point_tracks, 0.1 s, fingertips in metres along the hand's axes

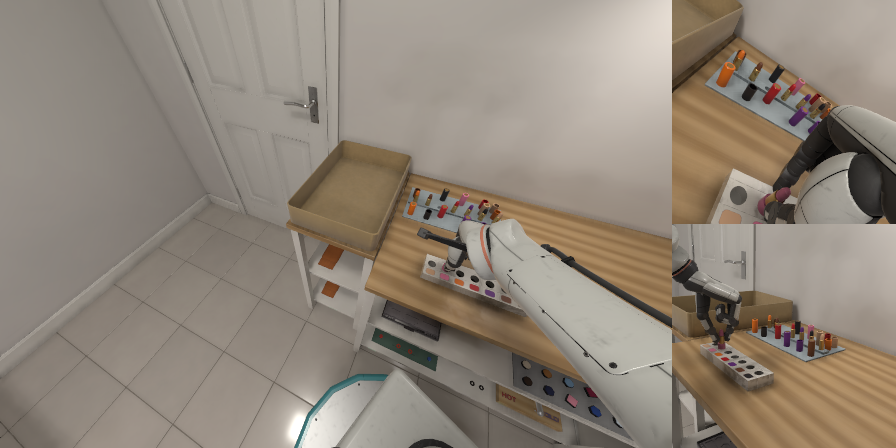R 320 104 633, 3 62 78, 55 -66 51, 1, tips 22 50 176, 23 81 178, 10 64 89, -14 61 79, -31 59 72. Base. Camera 611, 0 -66 -75
0: (468.8, 235.5, 0.539)
1: (449.1, 263.4, 0.627)
2: (451.3, 257.9, 0.638)
3 thumb: (0.022, 0.050, 0.176)
4 index: (0.023, 0.081, 0.178)
5 middle: (0.010, 0.064, 0.089)
6 ring: (-0.014, 0.061, 0.079)
7 little: (-0.031, 0.059, 0.072)
base: (0.000, 0.000, 0.000)

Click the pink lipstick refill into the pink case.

0: (468.7, 235.3, 0.539)
1: (449.1, 263.4, 0.627)
2: (451.3, 258.0, 0.637)
3 thumb: (0.022, 0.053, 0.175)
4 index: (0.023, 0.078, 0.177)
5 middle: (0.010, 0.063, 0.089)
7 little: (-0.030, 0.059, 0.073)
